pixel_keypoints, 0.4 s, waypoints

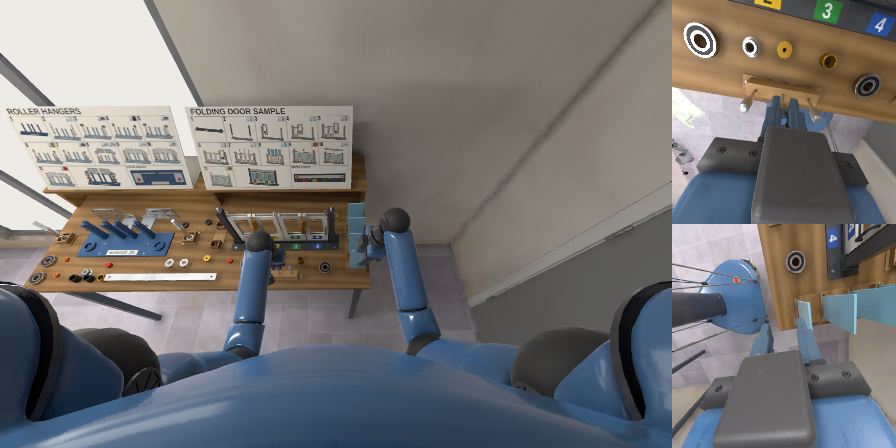R 84 108 805, -31 51 80, -1 -85 53, 36. L -220 155 897, 0 44 90, 100 -1 1, 12. Base. Head 0 58. Camera 957, 0 -53 -85

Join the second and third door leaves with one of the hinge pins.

R540522500 L424516388437536403431537403 B500500500
